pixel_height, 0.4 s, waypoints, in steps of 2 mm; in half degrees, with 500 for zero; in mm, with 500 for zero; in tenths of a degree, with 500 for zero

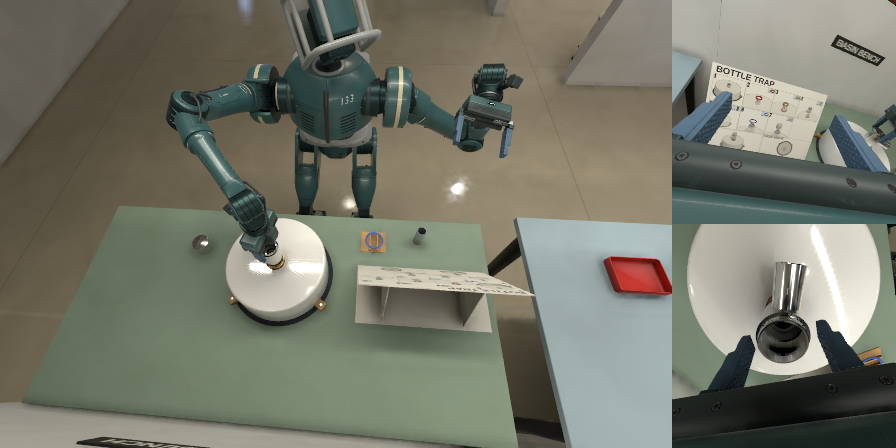R -215 772 359, 0 100 0, 32 0 95, 70. L 340 576 534, -26 24 -94, -96 -16 23, 110. Base. Camera 1736, -3 87 48, 100 3 0

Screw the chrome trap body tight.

R267245482500396501500 L479145580 B500500500
